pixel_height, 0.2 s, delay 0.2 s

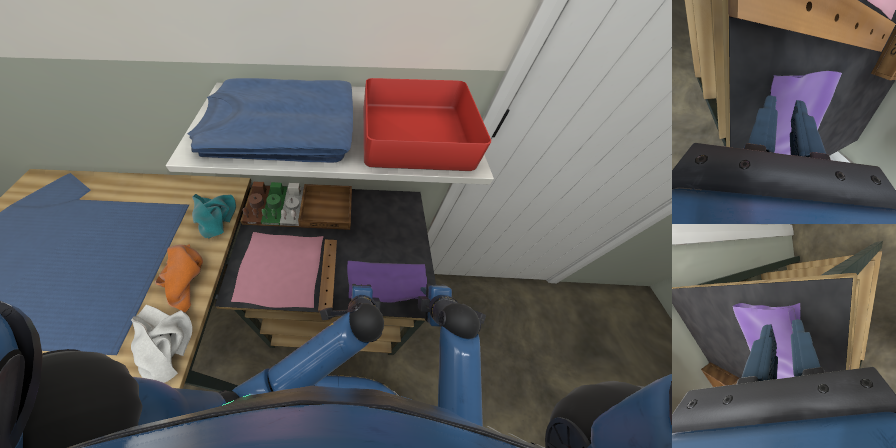R 261 756 286, 3 82 57, -4 57 -82, 21. L 67 755 286, 3 82 57, 4 -57 82, 20. Head 3 54. Camera 794, 0 81 58, 100 0 0

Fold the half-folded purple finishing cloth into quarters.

R427293052493512502501 L355289067491501500505 E501500
